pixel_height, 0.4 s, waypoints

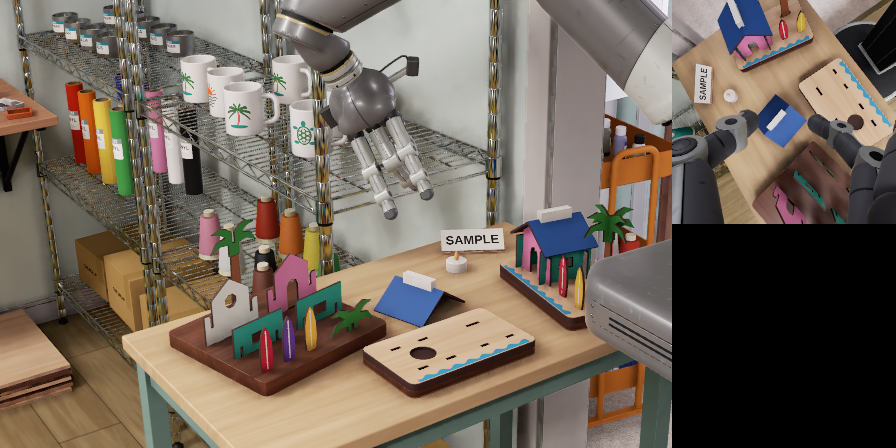R 92 574 1618, 53 84 10, -6 15 -99, 52, tips 0 -39 175, 30 120 161, 0 36 178, -30 120 161. Camera 837, -1 38 93, 100 4 0

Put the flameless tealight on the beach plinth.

R425152264501543536501t500499500i500506495m500500500r500506495
